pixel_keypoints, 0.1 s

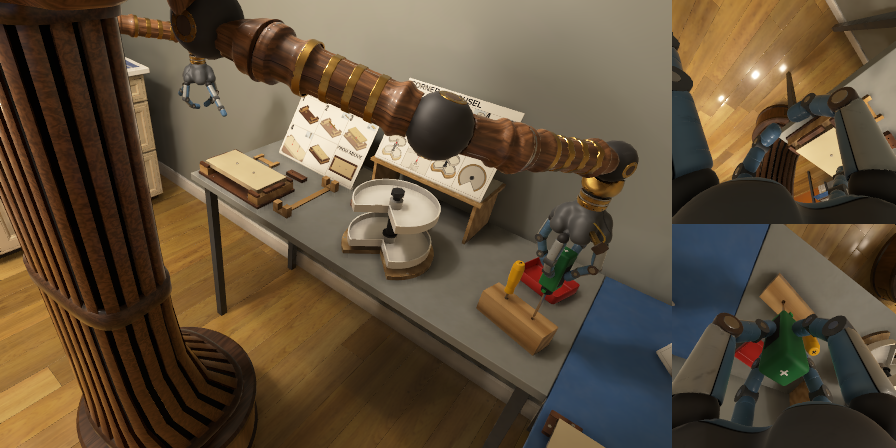R 527 103 1011, -8 81 58, -58 -52 63, 35, tips 0 -28 178, 27 1 179, -1 27 178, -27 0 178. L -555 -485 1768, -9 81 58, 64 -40 66, 20, tips 0 20 163, 146 0 157, 0 -19 163, -146 0 157. Base. Camera 866, 9 -81 -58

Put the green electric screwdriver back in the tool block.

R738508506725575510710560500t500522488i469498482m501470483r530501483 L363281500371323502361326498t500500500i500500500m500500500r501500500 B500500500
